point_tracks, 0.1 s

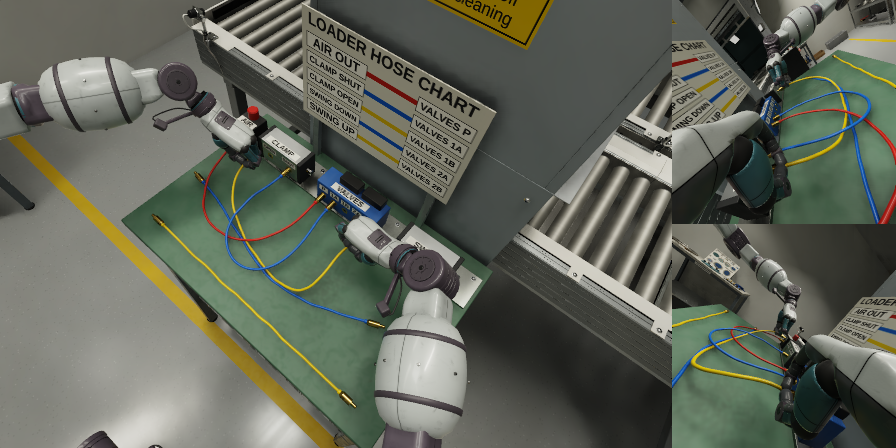R 32 46 914, -26 14 96, -58 -82 -4, 0, tips 25 48 133, 28 63 135, 9 56 78. L -230 -155 1022, 13 49 86, -90 -31 31, 0, tips 23 -50 133, 28 -64 135, 9 -56 78. Base. Camera 1746, 6 -50 -86
0: (366.2, 237.4, 0.800)
1: (351.4, 246.4, 0.915)
2: (346.4, 239.4, 0.914)
3: (0.025, 0.048, 0.133)
4: (0.028, 0.063, 0.135)
5: (0.009, 0.056, 0.078)
10: (230.0, 131.4, 0.919)
11: (243.4, 162.3, 1.026)
12: (249.7, 164.3, 1.019)
13: (0.023, -0.050, 0.133)
14: (0.028, -0.064, 0.135)
15: (0.009, -0.056, 0.078)
base: (0.000, 0.000, 0.000)

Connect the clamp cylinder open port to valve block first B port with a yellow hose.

0: (351.4, 224.0, 0.819)
1: (338.1, 234.3, 0.933)
2: (332.9, 227.6, 0.932)
3: (0.027, 0.067, 0.122)
4: (0.032, 0.046, 0.123)
10: (232.6, 132.2, 0.929)
11: (246.3, 162.9, 1.035)
12: (252.2, 165.4, 1.028)
13: (0.026, -0.064, 0.125)
14: (0.031, -0.051, 0.126)
